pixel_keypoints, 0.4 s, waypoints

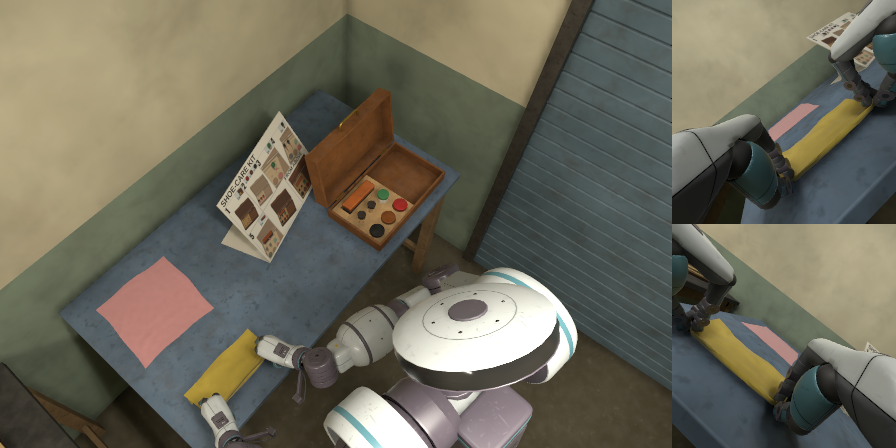R -216 390 1613, -33 24 91, -80 -58 -13, 0, tips 22 41 152, 30 58 153, 7 58 153. L -349 531 1529, -32 23 92, 56 83 -1, 0, tips 21 -43 152, 30 -59 154, 6 -56 152. Base. Camera 1608, 0 -52 -85

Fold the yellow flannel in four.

R437688502434694503424685502t500494501i500521501m499521502 L384780502382782502375767502t500508501i499484501m500476503 B500500500
